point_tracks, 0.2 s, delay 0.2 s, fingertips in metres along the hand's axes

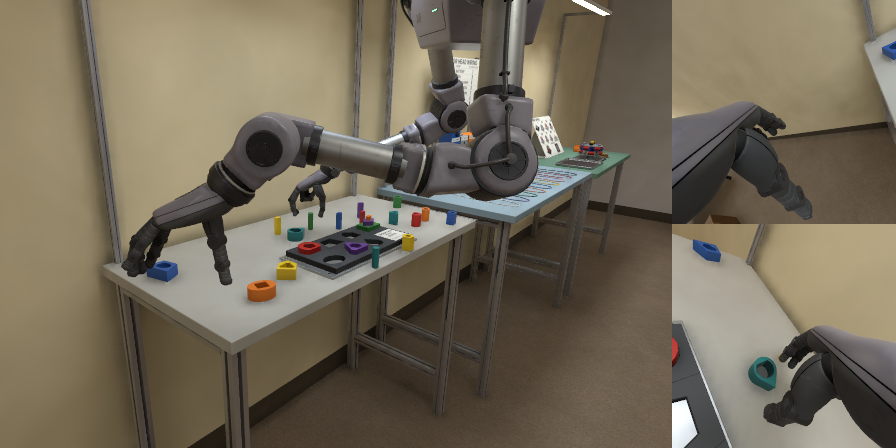R -86 -36 1429, -4 95 31, -98 -9 15, 63, tips 15 8 124, 24 86 125, 5 85 125, -11 40 66, -27 38 59. L -213 65 652, -14 95 26, 98 16 -7, 96, tips 15 12 123, 26 -105 124, 5 -106 125, -16 -106 122, -40 -102 103. Base. Camera 1340, 2 -95 -31
0: (308.0, 173.2, 1.392)
1: (320.2, 212.5, 1.423)
2: (294.1, 210.2, 1.435)
3 thumb: (0.015, 0.008, 0.124)
4 index: (0.024, 0.086, 0.125)
5 middle: (0.005, 0.085, 0.125)
6 ring: (-0.011, 0.040, 0.066)
7 little: (-0.027, 0.038, 0.059)
10: (189.1, 186.0, 0.621)
11: (224.0, 276.0, 0.648)
12: (145.0, 261.9, 0.656)
13 thumb: (0.015, 0.012, 0.123)
14 index: (0.026, -0.105, 0.124)
15 middle: (0.005, -0.106, 0.125)
16 ring: (-0.016, -0.106, 0.122)
17 little: (-0.040, -0.102, 0.103)
base: (0.000, 0.000, 0.000)

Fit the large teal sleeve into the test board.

0: (294.5, 180.7, 1.390)
1: (307.7, 219.4, 1.424)
2: (281.1, 218.1, 1.429)
5 middle: (0.005, 0.086, 0.125)
6 ring: (-0.012, 0.040, 0.065)
7 little: (-0.027, 0.037, 0.059)
10: (189.3, 186.2, 0.620)
11: (224.2, 276.0, 0.648)
12: (145.2, 262.1, 0.656)
